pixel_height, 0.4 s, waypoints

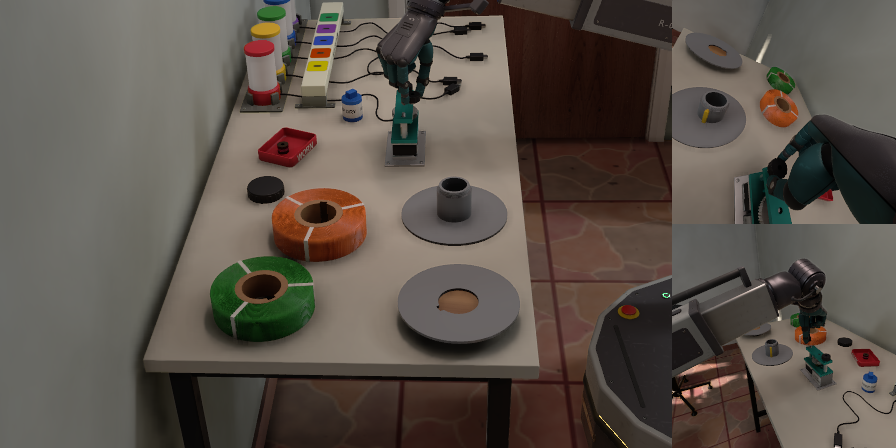R 75 818 1550, 0 100 0, -71 0 -70, 5, tips 17 27 122, 17 61 122, 7 32 70, -8 28 64, -17 31 57. Base. Camera 954, -4 57 82, 100 6 0

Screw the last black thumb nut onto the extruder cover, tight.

R401097131499474500495t502518494i502483495m500500500r500500499l501500501 B500500500
